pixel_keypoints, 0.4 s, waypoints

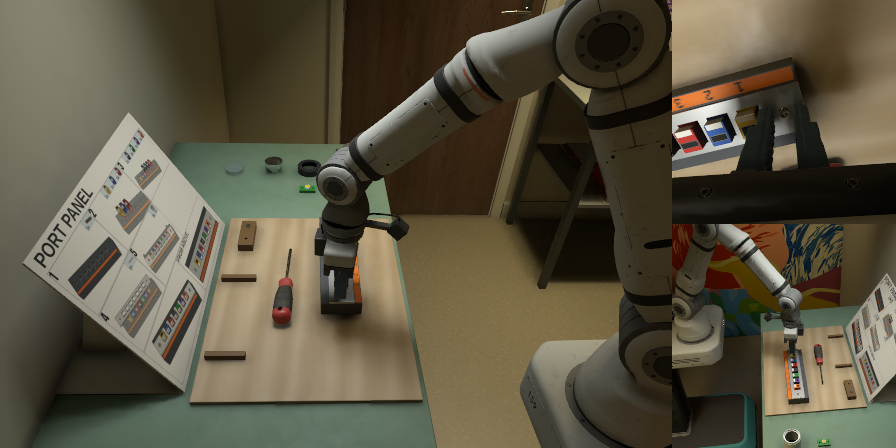R 9 109 871, -2 80 60, -14 59 -79, 15. Base. Camera 674, 3 -80 -60

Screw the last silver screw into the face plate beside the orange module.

R492477515483544520487568519
